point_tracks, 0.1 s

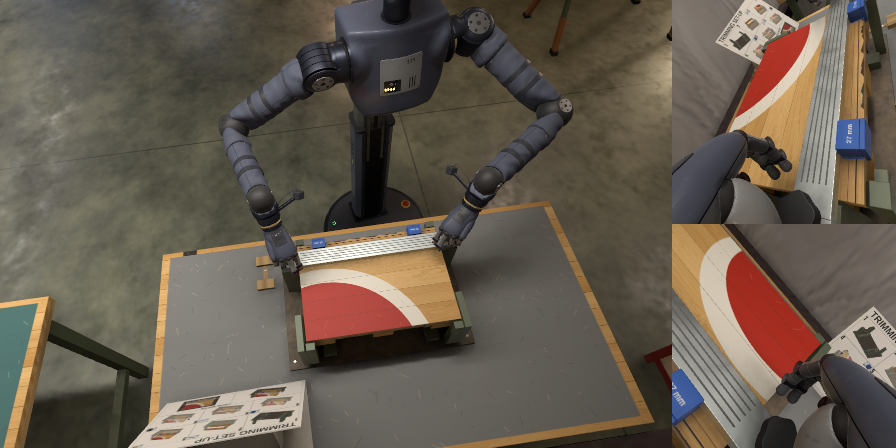R -133 105 1243, 4 51 86, 45 76 -47, 62, tips 8 5 124, 24 82 125, 7 82 125, -10 40 66, -21 39 59. L 330 39 1256, 4 50 86, 70 -63 33, 62, tips 27 -5 124, 24 -82 125, 6 -82 125, -10 -41 66, -21 -39 59. Base. Camera 1339, -5 -51 -86
0: (284.2, 239.2, 1.140)
1: (284.8, 247.7, 1.262)
2: (295.9, 269.8, 1.223)
3: (0.008, 0.005, 0.124)
4: (0.024, 0.082, 0.125)
5: (0.007, 0.082, 0.125)
6: (-0.010, 0.040, 0.066)
7: (-0.021, 0.039, 0.059)
10: (453.2, 215.3, 1.152)
11: (453.6, 227.4, 1.269)
12: (436.7, 244.9, 1.242)
13: (0.027, -0.005, 0.124)
14: (0.024, -0.082, 0.125)
15: (0.006, -0.082, 0.125)
16: (-0.010, -0.041, 0.066)
17: (-0.021, -0.039, 0.059)
base: (0.000, 0.000, 0.000)

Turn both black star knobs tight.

0: (293.8, 242.1, 1.134)
1: (291.7, 251.4, 1.254)
2: (306.9, 270.8, 1.220)
3: (0.018, 0.008, 0.125)
4: (0.024, 0.083, 0.125)
10: (457.5, 224.3, 1.139)
11: (455.7, 235.1, 1.257)
12: (442.9, 255.0, 1.226)
13: (0.016, -0.007, 0.124)
15: (0.006, -0.083, 0.125)
16: (-0.010, -0.041, 0.065)
17: (-0.022, -0.039, 0.059)
base: (0.000, 0.000, 0.002)
